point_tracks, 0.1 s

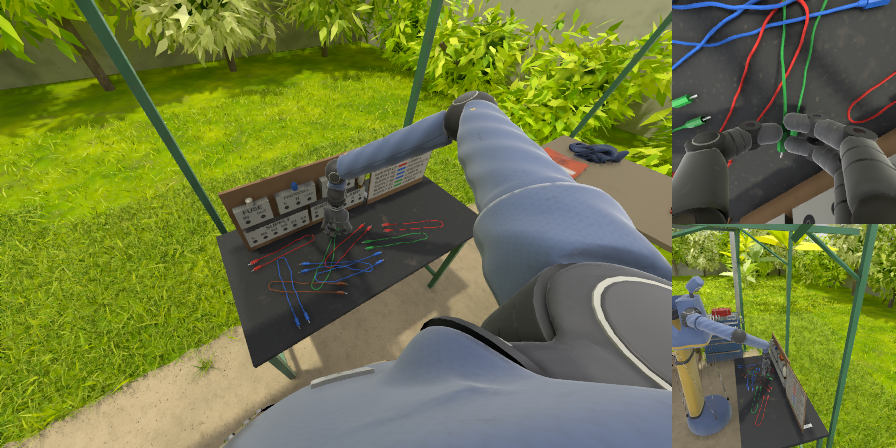R 1 45 1087, 0 65 76, -98 -16 13, 1, tips 0 -13 159, 15 9 161, -15 12 161. Base. Head -23 49. Camera 913, 0 -65 -76
0: (335.3, 215.7, 0.995)
1: (337.3, 232.6, 1.085)
2: (333.1, 231.9, 1.088)
3: (0.000, -0.013, 0.159)
4: (0.015, 0.009, 0.161)
5: (-0.015, 0.012, 0.161)
base: (0.000, 0.000, 0.000)
head: (-0.407, 0.851)

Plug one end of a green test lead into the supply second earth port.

0: (327.4, 215.7, 0.966)
1: (330.1, 232.5, 1.059)
2: (325.8, 232.7, 1.058)
3: (0.000, 0.007, 0.144)
4: (0.015, -0.008, 0.149)
5: (-0.015, -0.008, 0.149)
